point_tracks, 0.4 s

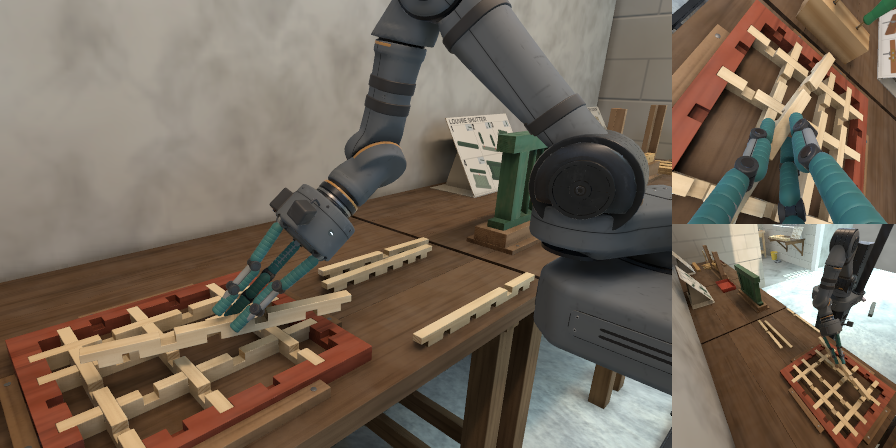R -142 121 619, -67 73 -13, -59 -63 -51, 21. Base. Camera 397, 1 -95 -31
0: (291.1, 247.1, 0.634)
1: (241.6, 320.1, 0.629)
2: (220.2, 304.1, 0.609)
base: (0.000, 0.000, 0.000)

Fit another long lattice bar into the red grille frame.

0: (280.6, 267.4, 0.608)
1: (231.7, 348.7, 0.584)
2: (216.4, 338.9, 0.565)
